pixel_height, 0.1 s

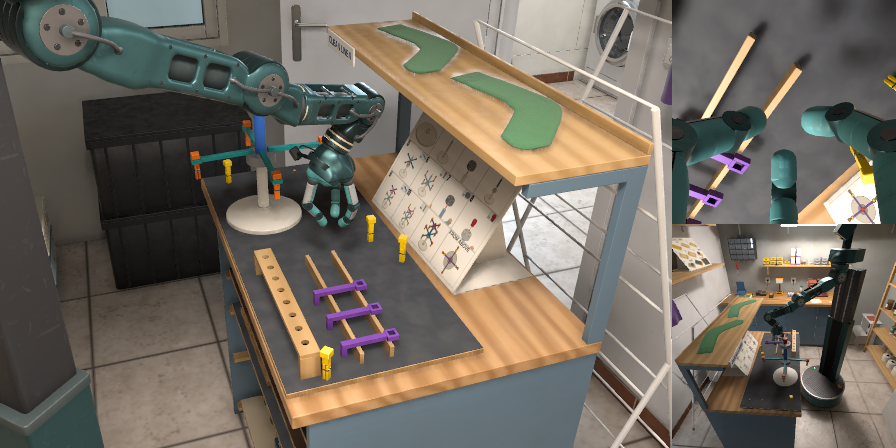R 0 700 1221, 4 100 2, 92 -5 39, 28, tips 0 -23 152, 20 11 152, -19 11 152. Base. Camera 834, 0 51 86, 100 -1 0

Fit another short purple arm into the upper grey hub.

R337233113499469499500i500500500m500500500 B500500500
